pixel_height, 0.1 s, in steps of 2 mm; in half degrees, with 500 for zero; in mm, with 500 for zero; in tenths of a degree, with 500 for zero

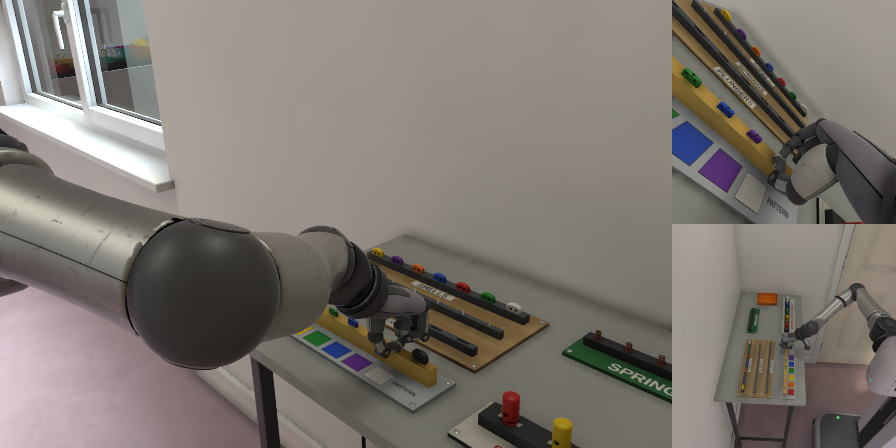R 57 458 702, 8 99 6, 82 -10 56, 0, tips 14 31 90, 16 44 91, 6 37 56, -8 35 51. Base. Camera 1265, -2 38 93, 100 5 0

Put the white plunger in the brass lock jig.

R399350404500500500502t500496500i500503500m500500500r500500500 B500500500
